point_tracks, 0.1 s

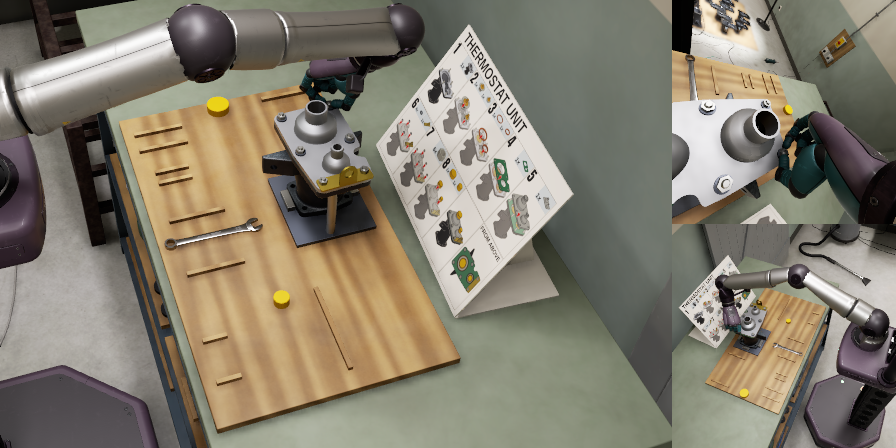R -12 -202 1673, 0 60 80, -90 -35 26, 1, tips 16 35 106, 19 59 108, 6 43 64, -10 41 57, -21 40 52. Base. Camera 2104, 5 -66 -75
0: (328.1, 54.2, 1.577)
1: (333.8, 107.4, 1.671)
2: (322.7, 103.5, 1.676)
3: (0.016, 0.035, 0.106)
4: (0.019, 0.059, 0.108)
5: (0.006, 0.043, 0.064)
6: (-0.010, 0.041, 0.057)
7: (-0.021, 0.040, 0.052)
base: (0.000, 0.000, 0.000)

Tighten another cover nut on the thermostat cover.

0: (329.7, 52.2, 1.581)
1: (333.5, 107.9, 1.671)
2: (324.1, 103.1, 1.678)
3: (0.021, 0.055, 0.093)
4: (0.022, 0.040, 0.095)
5: (0.006, 0.044, 0.063)
7: (-0.021, 0.041, 0.051)
